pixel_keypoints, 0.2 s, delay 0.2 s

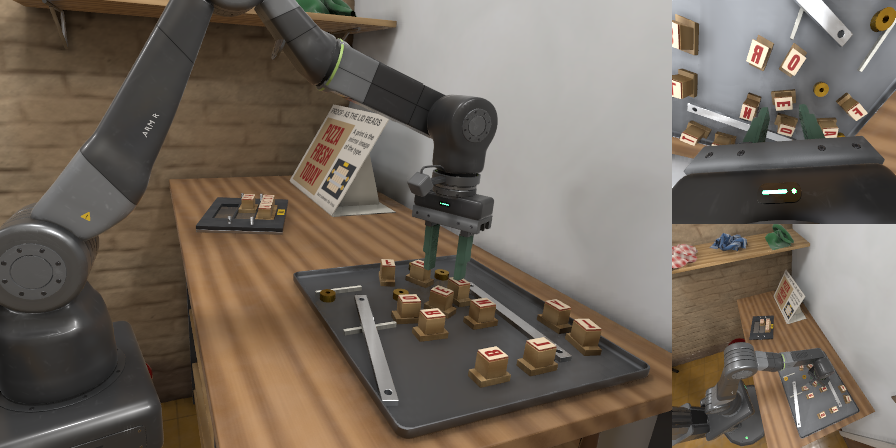R 172 67 740, -5 95 31, -73 -24 64, 43. Base. Camera 365, 5 -95 -31

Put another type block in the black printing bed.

R614477512
